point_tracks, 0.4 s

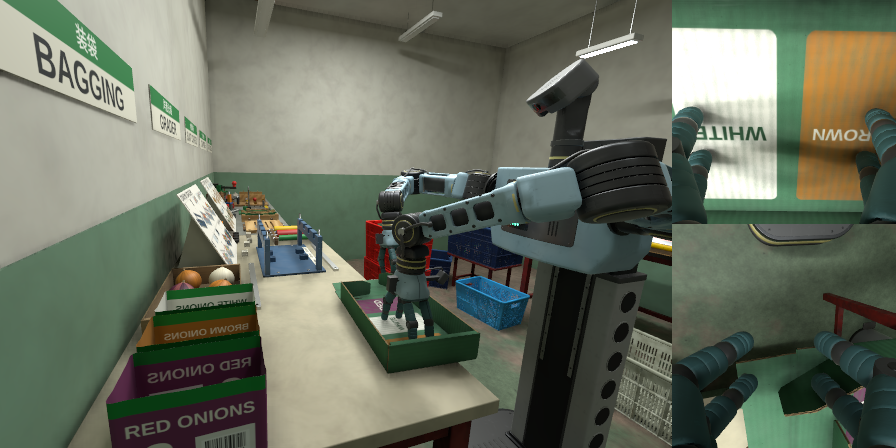R 177 151 927, 3 100 -1, 26 -2 -97, 43, tips 19 -29 131, 19 30 131, -19 30 131, -19 -29 131. L 150 227 652, -3 98 19, 27 19 -94, 112, tips 19 66 131, 19 -66 131, -19 -66 131, -19 66 130. Base. Camera 1158, 3 -98 -19
0: (391.2, 233.0, 0.929)
1: (388.1, 270.7, 0.957)
2: (397.1, 273.5, 0.897)
3: (0.019, -0.029, 0.131)
4: (0.019, 0.030, 0.131)
5: (-0.019, 0.030, 0.131)
6: (-0.019, -0.029, 0.131)
10: (408.8, 275.4, 0.629)
11: (420.7, 345.5, 0.590)
12: (390.9, 313.5, 0.714)
13: (0.019, 0.066, 0.131)
14: (0.019, -0.066, 0.131)
15: (-0.019, -0.066, 0.131)
16: (-0.019, 0.066, 0.130)
base: (0.000, 0.000, 0.000)

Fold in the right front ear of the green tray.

0: (384.3, 240.6, 0.843)
1: (381.1, 281.7, 0.872)
2: (390.6, 285.7, 0.811)
4: (0.019, 0.030, 0.132)
5: (-0.019, 0.029, 0.131)
6: (-0.019, -0.030, 0.131)
10: (408.2, 280.4, 0.630)
11: (419.1, 349.2, 0.596)
12: (391.6, 318.8, 0.711)
13: (0.019, 0.062, 0.133)
14: (0.019, -0.062, 0.132)
15: (-0.019, -0.063, 0.133)
16: (-0.019, 0.060, 0.133)
